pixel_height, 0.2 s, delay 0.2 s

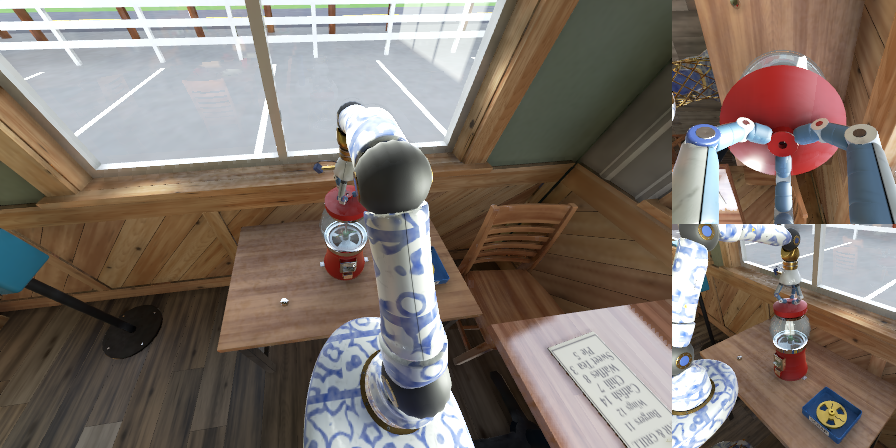R 38 489 549, 0 100 -1, 40 1 92, 26, tips 0 -22 131, 18 9 131, -18 9 131. Base. Head -7 49. Camera 884, 0 75 66, 100 0 0

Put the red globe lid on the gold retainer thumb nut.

R347198386500500500485t500507496i489493492m511495493 B500500500
